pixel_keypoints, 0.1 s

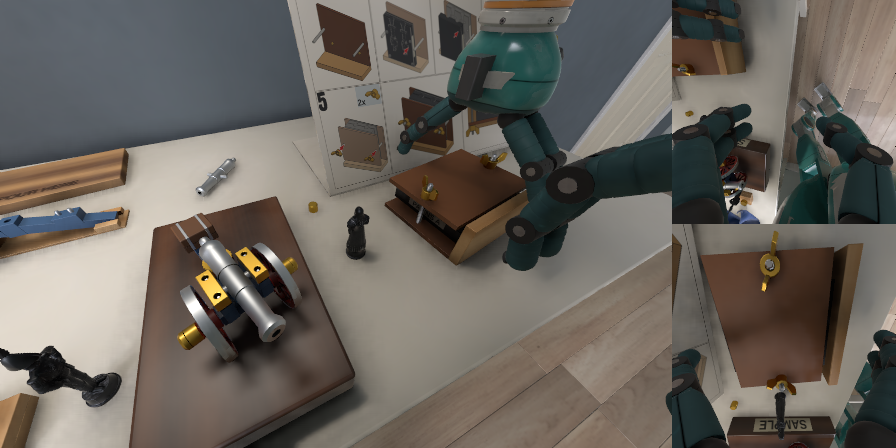R 150 -50 294, 2 74 67, 53 57 -63, 126, tips 0 -96 131, 12 96 133, -12 95 133. L 143 46 123, -9 57 82, 44 76 -48, 71, tips 0 45 146, 12 -44 146, -12 -44 147. Base. Head 15 45. Camera 226, 0 -71 -71

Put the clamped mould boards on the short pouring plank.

R659279524576409514677493520t500504503i500495503m500495503 L979176494876793488698521506t500501500i500500500m500499500 B500500500 E501500
